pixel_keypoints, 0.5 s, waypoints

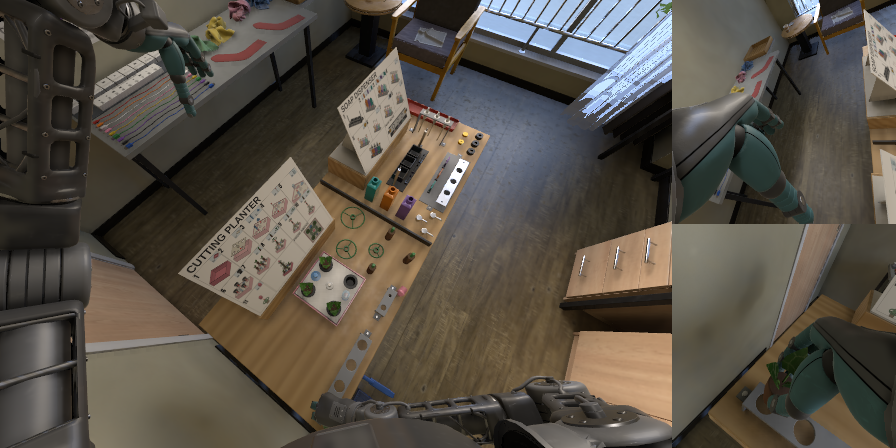R -24 533 621, -10 65 76, -94 -31 14, 26, tips 15 24 124, 24 65 125, 7 66 126, -10 40 60. L -270 -265 440, 0 41 91, -1 91 -41, 96, tips 15 12 123, 21 -106 124, 4 -106 125, -13 -107 122. Base. Head -10 66. Camera 894, 0 -41 -91

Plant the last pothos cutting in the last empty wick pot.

R502722501502734502492727499t501513497i499494498m499493497r500501497 L317181500 B500500500 E501500
